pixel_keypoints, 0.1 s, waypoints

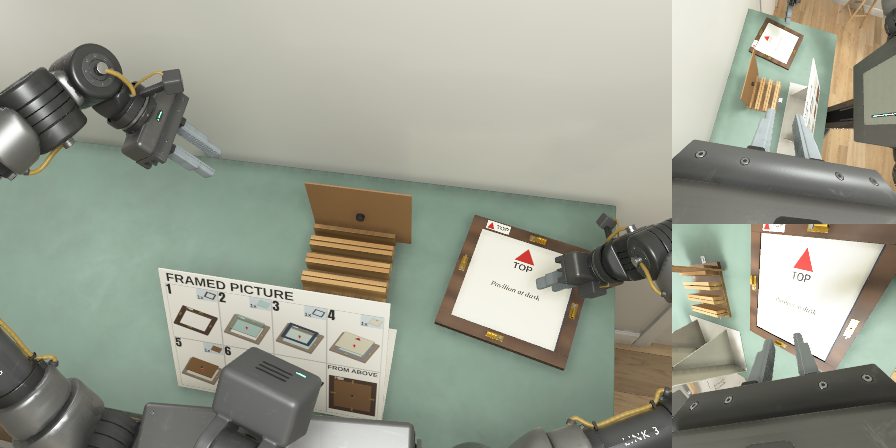R 401 112 1213, -44 32 84, 90 15 41, 27. L -191 -95 965, 64 45 62, -19 88 -44, 26. Camera 1295, -10 -46 -88

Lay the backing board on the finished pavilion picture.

R736508467683551469703545471 L305337499367423499375384499
